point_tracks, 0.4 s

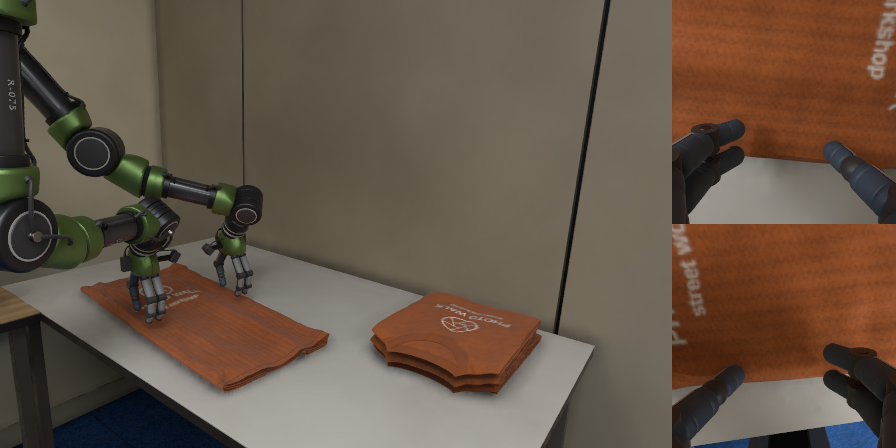R -429 194 1082, -4 97 23, 73 18 -66, 61, tips 0 -40 145, 12 39 147, -12 39 147. L -271 160 1250, -3 97 23, -73 -18 66, 62, tips 0 40 145, 12 -39 147, -12 -39 146. Base. Camera 510, 4 -97 -24
0: (141.3, 258.1, 1.054)
1: (136.1, 303.7, 1.109)
2: (153.1, 314.6, 1.055)
3: (0.000, -0.040, 0.145)
4: (0.012, 0.039, 0.147)
5: (-0.012, 0.039, 0.147)
10: (230.0, 239.9, 1.222)
11: (221.9, 280.4, 1.276)
12: (240.4, 288.6, 1.223)
13: (0.000, 0.040, 0.145)
14: (0.012, -0.039, 0.147)
15: (-0.012, -0.039, 0.146)
base: (0.000, 0.000, 0.000)

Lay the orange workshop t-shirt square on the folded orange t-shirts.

0: (141.7, 268.0, 1.059)
1: (136.6, 312.9, 1.114)
2: (153.6, 324.2, 1.060)
10: (230.4, 248.7, 1.226)
11: (222.1, 288.3, 1.282)
12: (240.7, 297.2, 1.228)
